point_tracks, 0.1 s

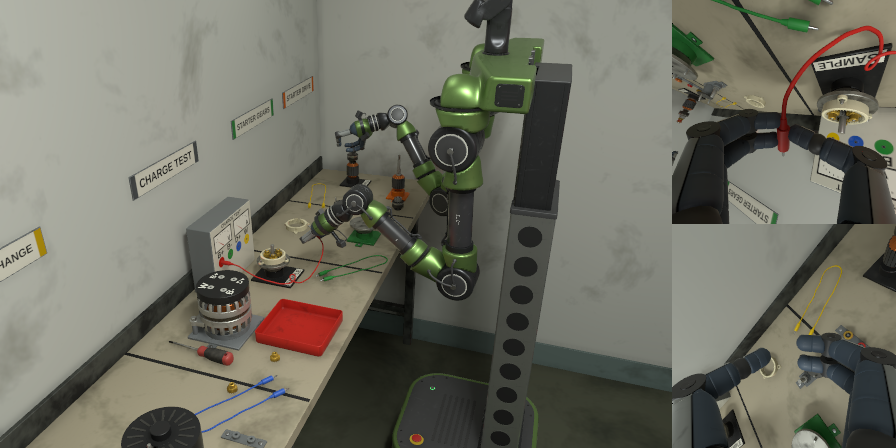R 22 -283 2158, -63 49 59, 74 19 64, 25, tips 0 -22 130, 12 21 131, -12 21 131. L -65 34 1781, -31 31 90, -78 45 -43, 6, tips 0 12 127, 12 -10 130, -12 -12 130. Base. Camera 964, -2 -90 -44
0: (362.4, 127.1, 2.087)
1: (336.4, 144.7, 2.144)
2: (345.4, 148.0, 2.173)
3: (0.000, -0.022, 0.130)
4: (0.012, 0.021, 0.131)
5: (-0.012, 0.021, 0.131)
10: (325.6, 221.9, 1.674)
11: (310.4, 236.2, 1.776)
12: (317.2, 232.3, 1.787)
13: (0.000, 0.012, 0.127)
14: (0.012, -0.010, 0.130)
15: (-0.012, -0.012, 0.130)
base: (0.000, 0.000, 0.000)

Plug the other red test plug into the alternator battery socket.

0: (362.4, 127.1, 2.087)
1: (336.3, 144.7, 2.144)
2: (345.4, 148.0, 2.173)
10: (326.5, 224.2, 1.656)
11: (307.6, 235.7, 1.756)
12: (311.5, 231.1, 1.765)
13: (0.000, 0.004, 0.123)
14: (0.012, -0.004, 0.127)
15: (-0.012, -0.003, 0.127)
